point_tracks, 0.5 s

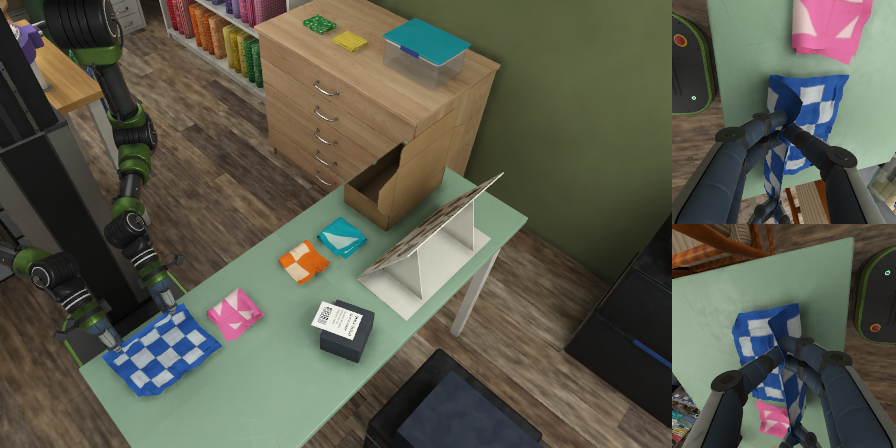R -541 300 1193, 24 75 62, -64 -35 68, 0, tips 0 -6 146, 12 4 147, -12 4 147. L -432 219 1261, 14 81 57, 68 34 -65, 0, tips 0 6 146, 12 -6 149, -12 -5 148. Base. Camera 1204, 2 -64 -77
0: (87.8, 314.2, 1.119)
1: (116.2, 347.3, 1.186)
2: (113.5, 343.0, 1.199)
3: (0.000, -0.006, 0.146)
4: (0.012, 0.004, 0.147)
5: (-0.012, 0.004, 0.147)
10: (152.5, 272.5, 1.193)
11: (170.7, 309.0, 1.254)
12: (167.2, 305.5, 1.267)
13: (0.000, 0.006, 0.146)
14: (0.012, -0.006, 0.149)
15: (-0.012, -0.005, 0.148)
base: (0.000, 0.000, 0.000)

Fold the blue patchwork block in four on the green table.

0: (104.1, 334.9, 1.077)
1: (126.3, 358.3, 1.169)
2: (122.4, 352.3, 1.178)
3: (0.000, 0.009, 0.139)
4: (0.012, -0.009, 0.142)
5: (-0.012, -0.008, 0.142)
10: (170.3, 290.2, 1.152)
11: (180.6, 319.1, 1.236)
12: (176.2, 314.1, 1.245)
13: (0.000, -0.009, 0.139)
14: (0.012, 0.010, 0.141)
15: (-0.012, 0.006, 0.142)
